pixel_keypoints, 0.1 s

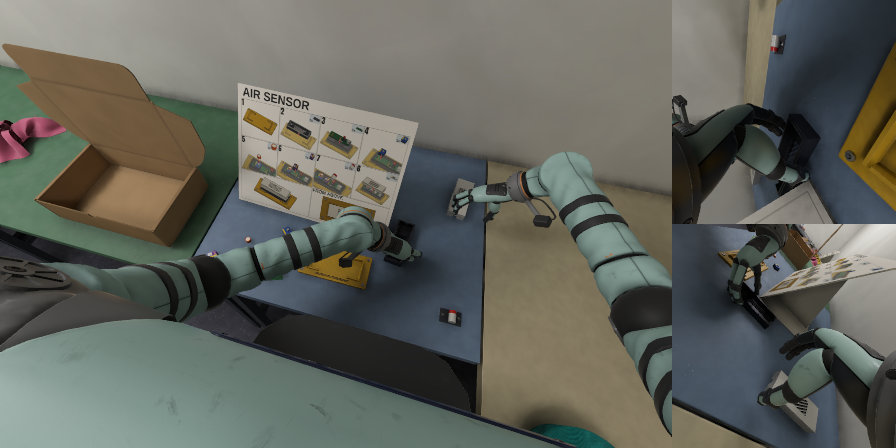R 331 -24 716, 0 50 86, -92 -33 20, 59, tips 13 4 105, 20 76 106, 5 76 105. L 155 62 734, 20 4 98, -92 -34 20, 60, tips 13 -3 105, 20 -76 106, 5 -75 105. Base. Head 16 59. Camera 682, 0 -51 -86

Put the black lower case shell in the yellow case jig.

R656438501650492500617476500t500500500i500500500m500500500 L561539500547528499575543501t500498500i500501500m500503500 B500500500 E500500
